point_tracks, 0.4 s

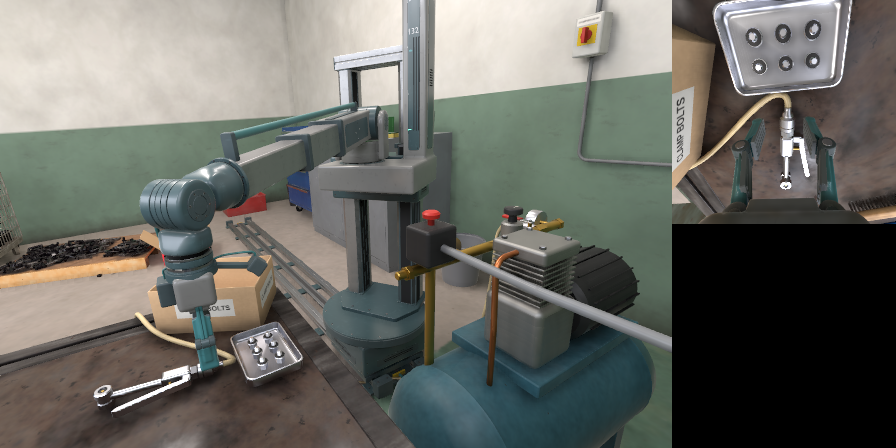R -198 192 527, 6 96 29, 42 24 -88, 50. Base. Camera 366, -7 -95 -29
0: (192.3, 276.3, 0.492)
1: (204.4, 335.5, 0.557)
2: (208.3, 360.7, 0.496)
base: (0.000, 0.000, 0.000)

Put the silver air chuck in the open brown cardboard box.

0: (191.7, 285.3, 0.492)
1: (205.1, 343.3, 0.557)
2: (207.7, 369.7, 0.495)
